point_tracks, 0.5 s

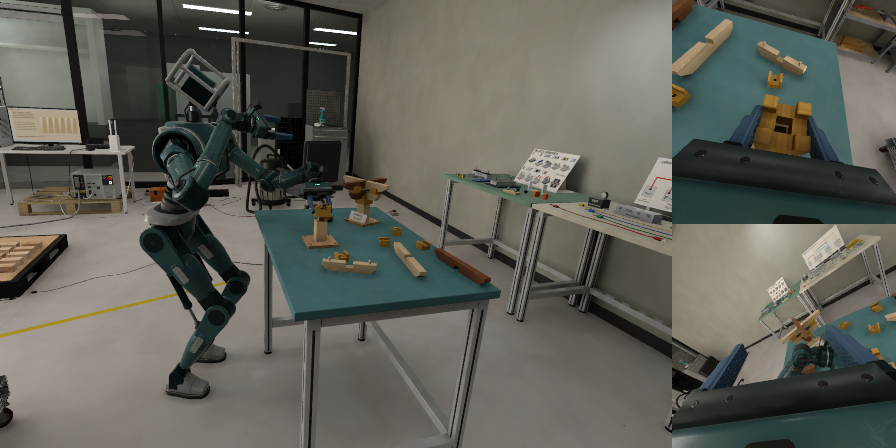R -194 -349 1418, 81 -1 59, 45 67 -60, 110. L -54 -55 1474, 21 80 -56, -95 5 -29, 58. Base. Camera 1325, 5 -95 -30
0: (251.4, 122.9, 1.347)
1: (275.7, 118.6, 1.457)
2: (288.7, 137.0, 1.379)
10: (314.9, 185.2, 1.542)
11: (310.8, 209.0, 1.463)
12: (330.6, 208.2, 1.486)
base: (0.000, 0.000, 0.000)

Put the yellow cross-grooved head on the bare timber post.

10: (314.7, 188.0, 1.544)
11: (311.8, 211.9, 1.467)
12: (329.0, 211.2, 1.487)
